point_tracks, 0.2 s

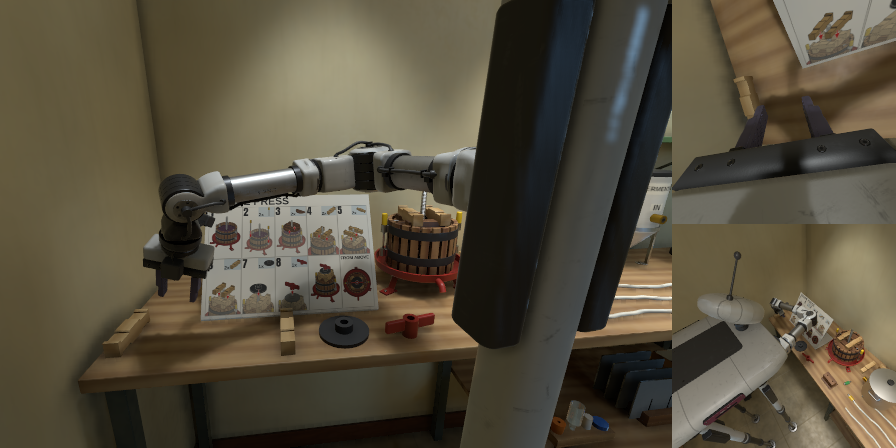R -321 139 631, -29 81 51, 96 23 17, 49. Base. Camera 407, 1 -97 -26
0: (179.6, 245.4, 0.570)
1: (159.6, 287.8, 0.625)
2: (195.2, 294.4, 0.637)
base: (0.000, 0.000, 0.000)

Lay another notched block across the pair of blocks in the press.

0: (142.1, 258.5, 0.547)
1: (122.9, 300.5, 0.601)
2: (160.4, 308.1, 0.613)
